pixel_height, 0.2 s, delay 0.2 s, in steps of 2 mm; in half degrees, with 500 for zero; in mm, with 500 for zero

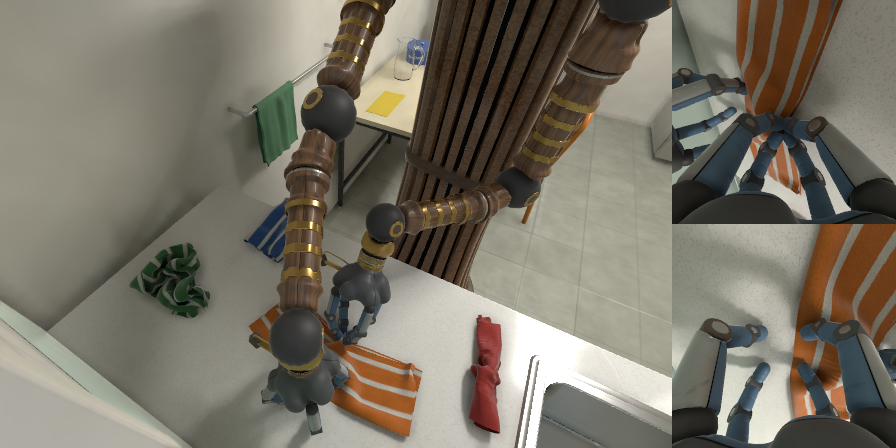R -55 771 211, 0 100 0, 96 0 26, 70, tips 0 -45 179, 45 0 179, 0 44 179, -45 0 179. L 22 757 332, -29 81 -51, -33 42 85, 3, tips 0 9 179, 12 1 178, -2 -14 177, -10 -3 179. Camera 1701, 0 75 67, 100 0 0

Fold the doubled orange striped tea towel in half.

R308391464500500500494t500505500i496500500m500495500r506500500 L343333472500500500497t500484490i480500487m502520488r522503485
